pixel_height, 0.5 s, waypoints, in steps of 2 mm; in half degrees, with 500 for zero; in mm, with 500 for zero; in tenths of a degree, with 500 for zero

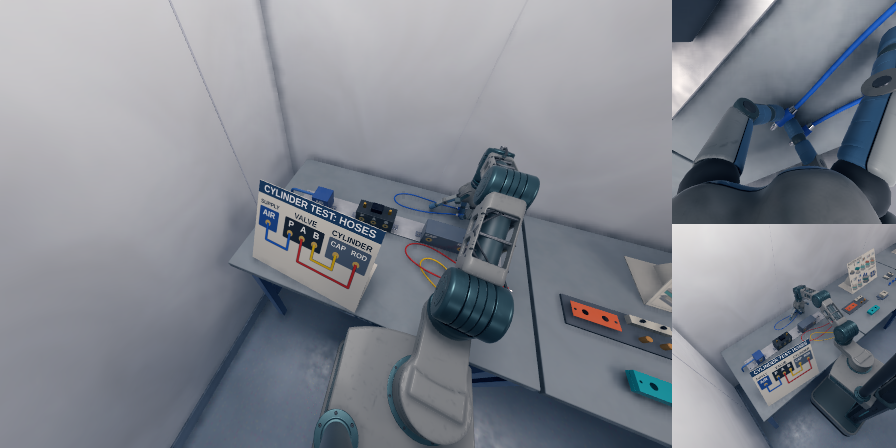R 526 723 592, 6 100 -2, 26 0 97, 7, tips 0 -12 156, 126 0 136, 0 13 156, -123 0 138. Base. Camera 1544, 0 80 60, 100 0 0

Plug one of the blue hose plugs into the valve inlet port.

R445199441500472502493t500525484i500500500m500460467r497500497 B500500500
